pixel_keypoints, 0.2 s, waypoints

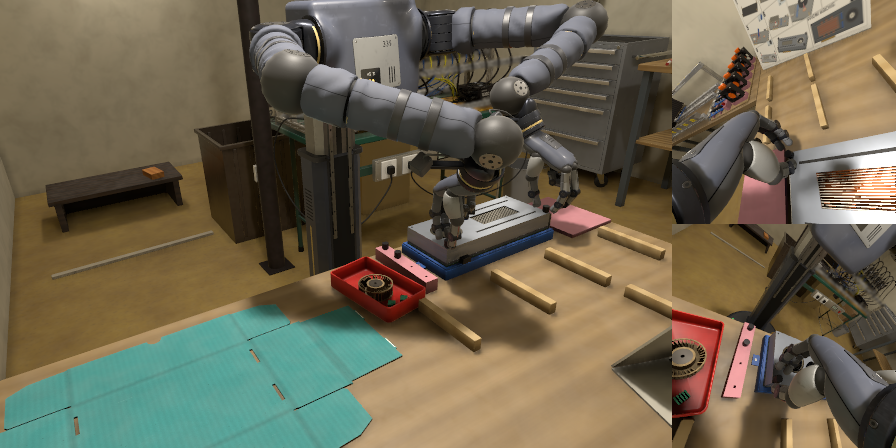R 195 21 850, 5 90 43, -19 -42 89, 20, tips 15 29 125, 24 64 125, 6 64 125, -10 41 66, -21 39 60. L 415 -42 961, 4 91 42, -76 -25 61, 21, tips 16 -29 124, 24 -64 126, 6 -64 125, -10 -40 66, -21 -39 60. Base. Camera 468, -4 -90 -43

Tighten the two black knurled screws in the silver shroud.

R614419501621522501601510498t500500500i500500500m500500500l500500500 L716378500695466494721467508t500500500i500500500m500500500r500500500l501500500
